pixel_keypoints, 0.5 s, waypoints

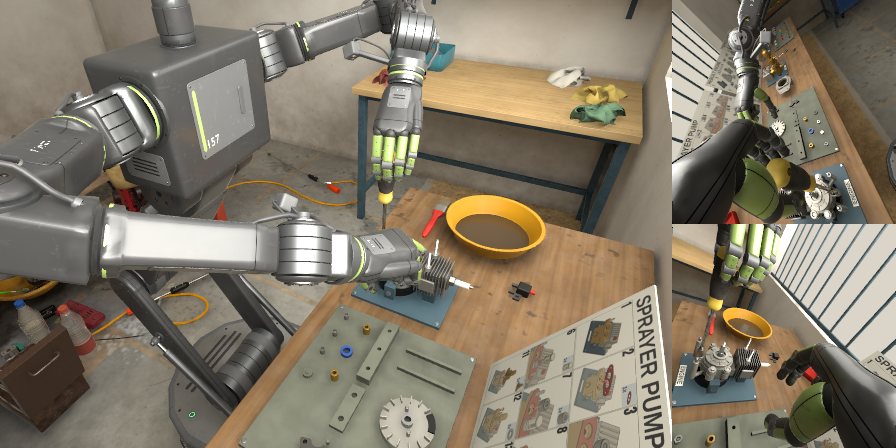R 82 80 656, 20 57 80, 84 -52 16, 45, tips 15 17 124, 24 77 125, 7 77 125, -10 40 66, -21 39 60. L 89 -104 762, 2 80 60, 28 -58 76, 47, tips 15 -16 124, 21 -77 125, 4 -77 125, -13 -78 122, -27 -80 109. Base. Camera 1476, -2 -80 -60

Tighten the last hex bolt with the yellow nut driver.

R544512497535593499570559498t500499500i500500500m500501500r500500500l500500500 L552315498537400497561425498t500500501i501500500m500500500r500500500l500500500 B500500499
